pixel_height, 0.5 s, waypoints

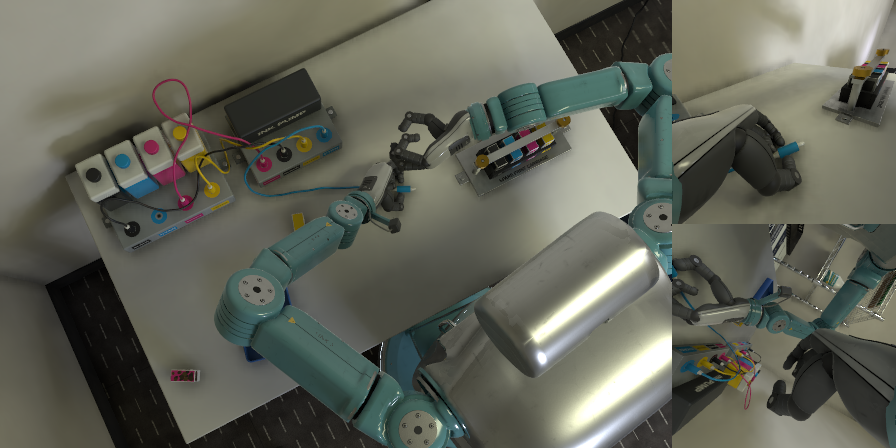R 96 1181 381, -88 29 38, -40 0 -92, 11, tips 17 29 106, 18 65 108, 7 44 74. L 132 1409 337, 58 82 -1, -2 0 -100, 10, tips 18 -29 106, 18 -65 108, 7 -43 74. Base. Camera 1407, 0 98 18, 100 0 0

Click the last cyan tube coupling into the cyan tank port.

R392134225500500500501t500500500i500500500m500500500 L402189000500500500494t500496500i501505500m500500500 B500500500
